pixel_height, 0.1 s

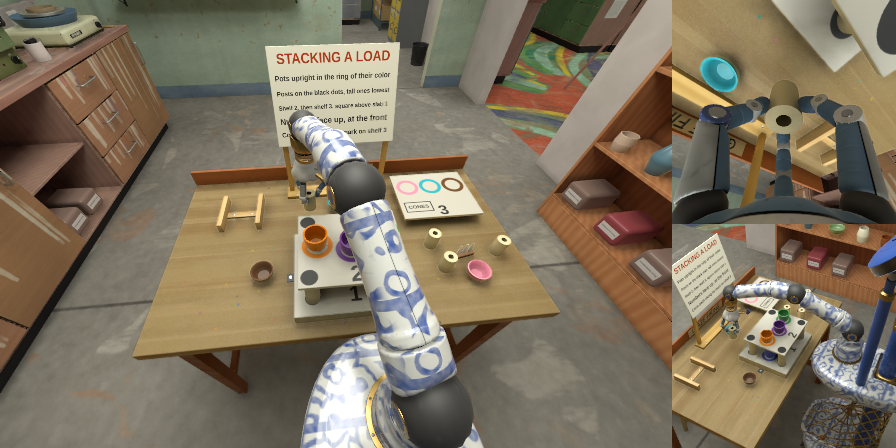R -90 586 642, -2 100 5, -96 -1 -29, 34, tips 0 -26 146, 22 13 146, -21 11 146. Base. Head -6 49. Camera 738, 0 75 66, 100 0 0

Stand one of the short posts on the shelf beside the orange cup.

R306188201500500500485t500510496i486492494m514493494
